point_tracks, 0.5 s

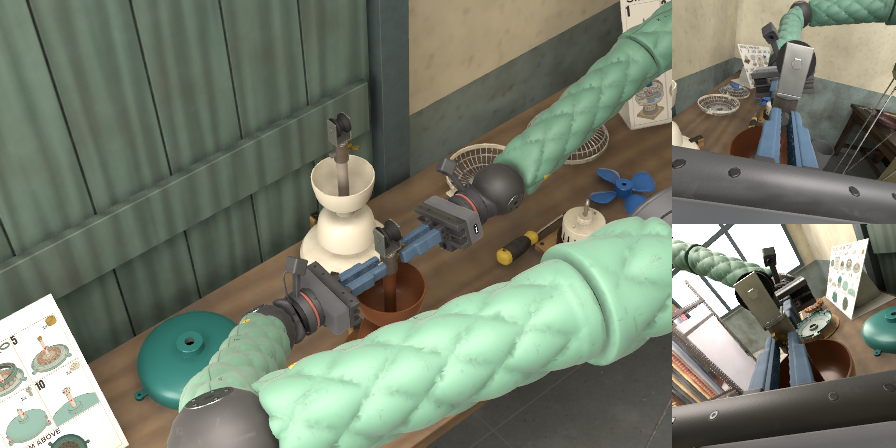R 107 44 1564, -78 49 -38, -56 -28 78, 11. L 62 69 1542, 80 -45 41, 60 53 -59, 9. Camera 1440, -6 -71 -70
0: (458.1, 213.9, 1.610)
1: (408.3, 253.6, 1.552)
2: (396.3, 247.6, 1.577)
10: (312.9, 304.6, 1.494)
11: (380.6, 272.6, 1.534)
12: (369.0, 262.3, 1.551)

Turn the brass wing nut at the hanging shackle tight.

0: (457.3, 214.0, 1.613)
1: (404.5, 248.9, 1.556)
2: (400.1, 252.3, 1.574)
10: (312.7, 304.9, 1.494)
11: (378.6, 271.4, 1.537)
12: (370.6, 264.2, 1.548)
